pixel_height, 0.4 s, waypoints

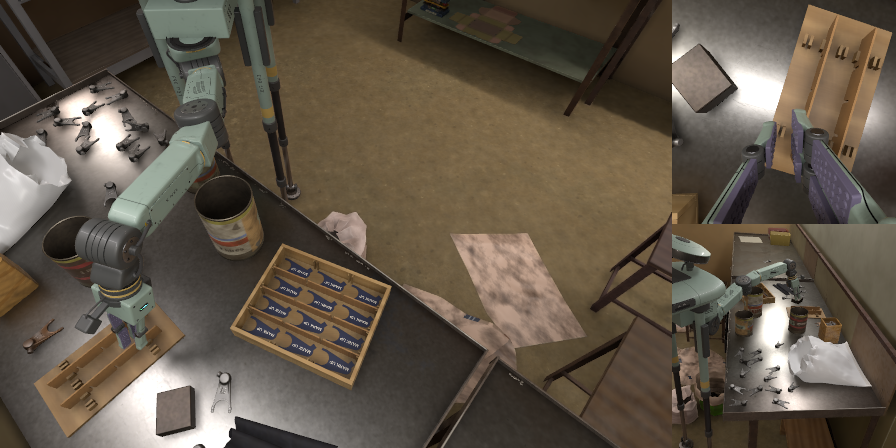R -391 739 247, -17 94 -28, -90 -4 43, 15. Base. Camera 840, -1 82 57, 100 1 0

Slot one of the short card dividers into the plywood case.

R113345083489534502500 B500500500
